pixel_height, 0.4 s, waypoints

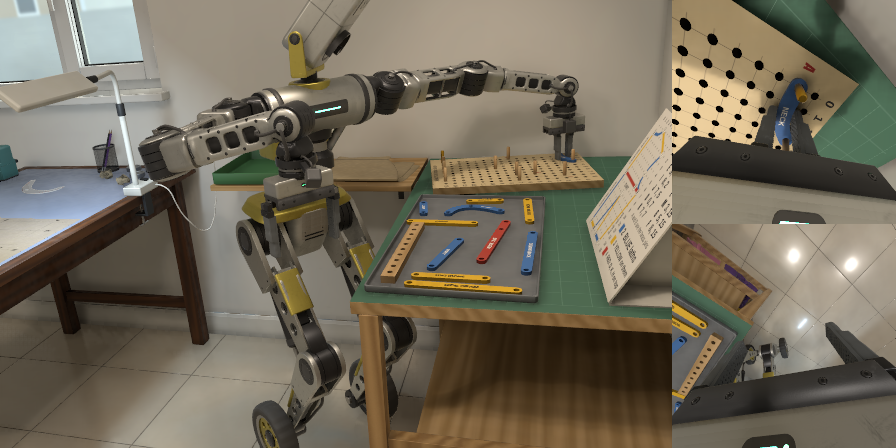R -89 401 1031, 0 100 0, -83 0 -56, 110. L 645 526 1884, 0 100 0, 99 0 16, 21. Base. Camera 564, -3 34 94, 100 9 0

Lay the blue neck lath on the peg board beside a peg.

R304239163 L562154038500500500515 B500500500
